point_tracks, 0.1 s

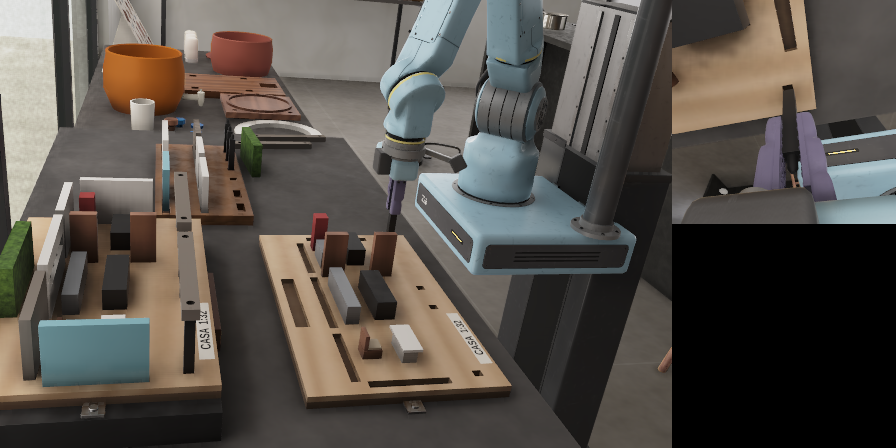R 97 -30 1164, -11 91 40, -22 -41 88, 10. Base. Camera 508, 11 -91 -40
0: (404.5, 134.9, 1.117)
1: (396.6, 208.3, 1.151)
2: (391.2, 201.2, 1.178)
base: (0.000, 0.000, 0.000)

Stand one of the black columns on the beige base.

0: (405.6, 137.1, 1.116)
1: (397.5, 210.2, 1.152)
2: (392.6, 203.6, 1.176)
